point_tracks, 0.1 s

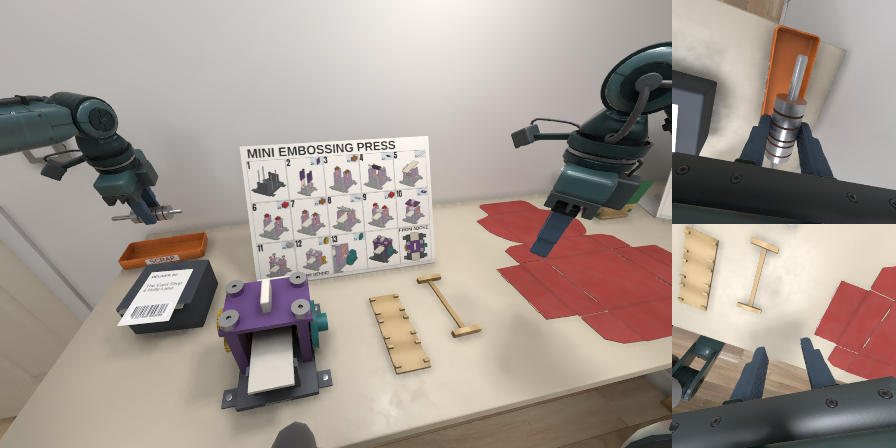R 314 24 370, 0 81 58, 70 -41 58, 39. L -399 -25 533, -6 67 74, -24 -73 65, 31. Base. Head -8 35. Camera 1305, 0 -82 -57
0: (593.0, 162.2, 0.300)
1: (540.0, 248.2, 0.353)
2: (548.1, 230.3, 0.387)
10: (117.3, 164.1, 0.445)
11: (153.2, 203.2, 0.550)
12: (147.3, 219.8, 0.517)
base: (0.000, 0.000, 0.000)
head: (-0.139, 0.609)

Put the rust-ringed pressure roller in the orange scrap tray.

0: (593.2, 162.3, 0.300)
1: (540.1, 248.4, 0.352)
2: (548.3, 230.5, 0.387)
10: (114.4, 178.2, 0.466)
11: (147.7, 217.5, 0.562)
12: (145.5, 224.0, 0.549)
